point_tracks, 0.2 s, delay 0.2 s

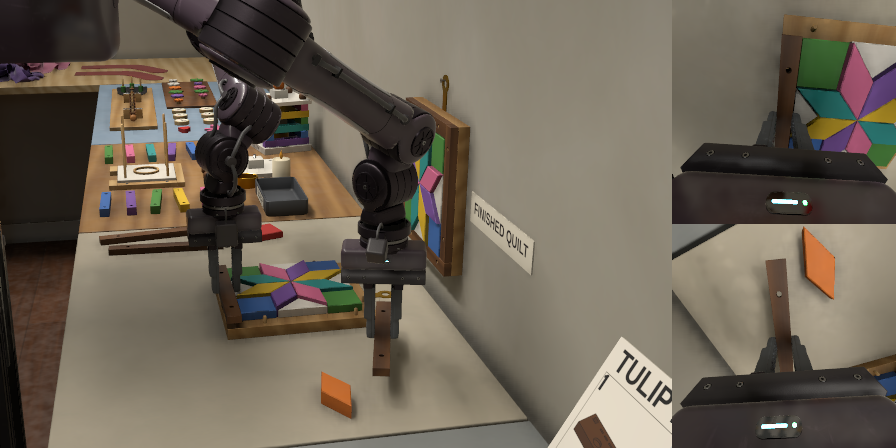R 64 141 1259, 0 95 32, -100 -2 6, 21. L -173 94 1451, -1 95 32, 98 -6 21, 21. Base. Camera 600, 1 -95 -32
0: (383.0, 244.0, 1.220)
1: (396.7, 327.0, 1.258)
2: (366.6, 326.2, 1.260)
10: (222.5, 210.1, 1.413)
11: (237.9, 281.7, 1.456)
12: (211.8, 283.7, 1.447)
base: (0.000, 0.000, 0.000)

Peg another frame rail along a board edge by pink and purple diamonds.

0: (366.2, 230.9, 1.243)
1: (376.5, 314.2, 1.276)
2: (353.4, 310.7, 1.287)
10: (222.1, 209.7, 1.413)
11: (242.4, 281.0, 1.457)
12: (206.7, 283.8, 1.445)
